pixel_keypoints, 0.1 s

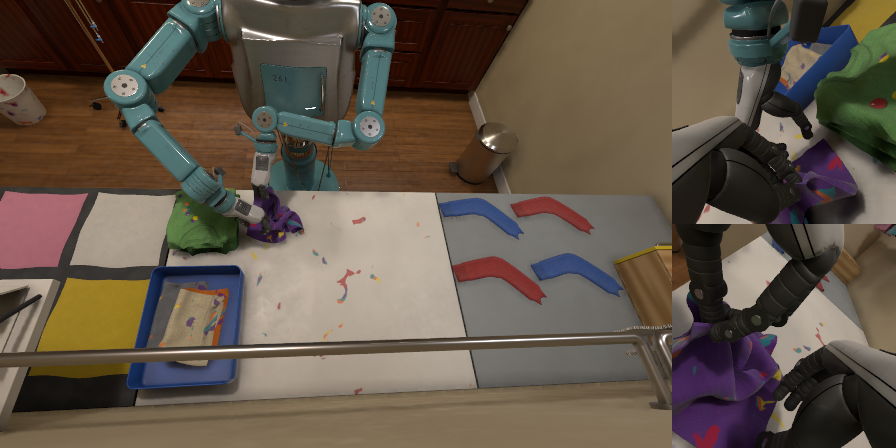R -248 7 917, -10 47 88, 97 24 -1, 34, tips 15 22 124, 21 71 125, 4 72 125. L -225 -98 925, -9 50 86, 3 -87 50, 0, tips 16 -46 122, 23 -55 125, 4 -51 124. Base. Camera 905, 9 -45 -89

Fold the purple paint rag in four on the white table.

R414472521412501517426506518t500500500i500499500m500499500 L422413500t503476486i496521490m500508495 B500500500
